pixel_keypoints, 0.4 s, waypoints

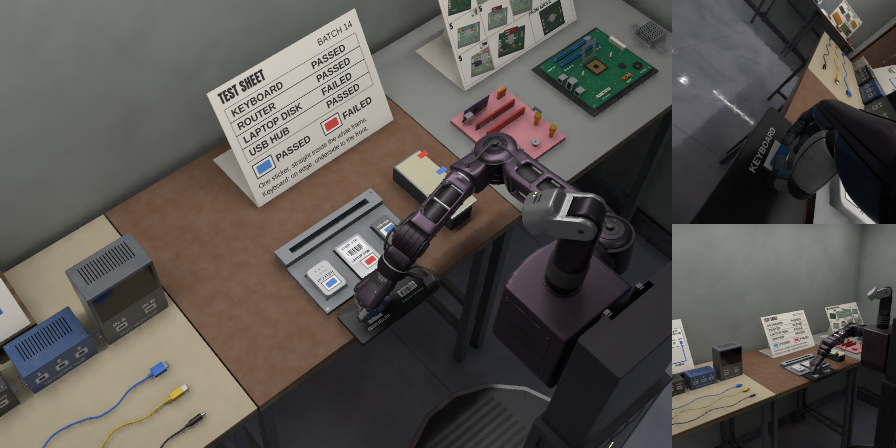R 79 193 1825, -2 59 81, -79 49 -38, 5, tips 14 26 91, 15 52 92, 6 36 62, -8 34 56, -18 33 50. Base. Camera 2430, -2 -57 -82

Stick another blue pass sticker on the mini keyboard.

R538588500542628500530639500t500500500i500500499m500500500r500500499l499500499 B500500500
